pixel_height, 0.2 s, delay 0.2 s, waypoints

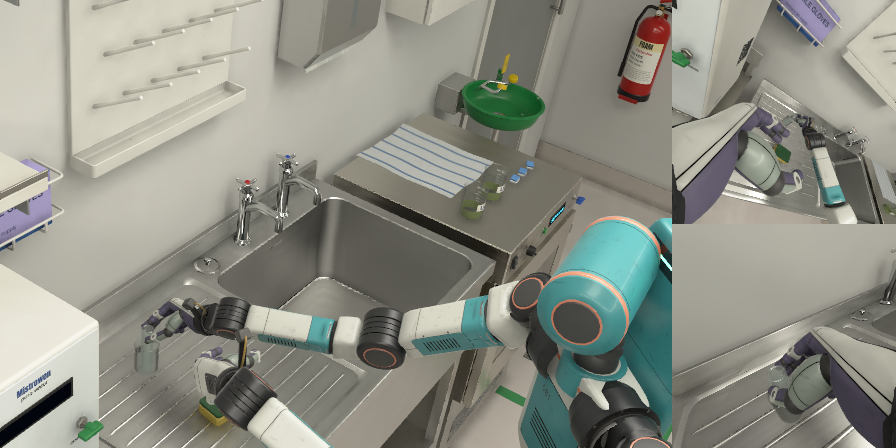R -215 1407 1612, -74 65 -18, -23 1 97, 23, tips 15 25 123, 23 63 123, 6 63 123, -7 28 64, -17 30 57. L -21 1114 1237, 38 34 86, 89 -40 -23, 52, tips 15 -14 122, 24 -81 123, 6 -81 123, -8 -31 78, -18 -32 70. Camera 1511, 8 55 83, 99 -13 0

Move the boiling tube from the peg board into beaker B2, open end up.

R148331104500500499504t499498500i500503500m500503500r500500499l501500501 L234355397500500500501t500500500i500500500r500500500l500500500
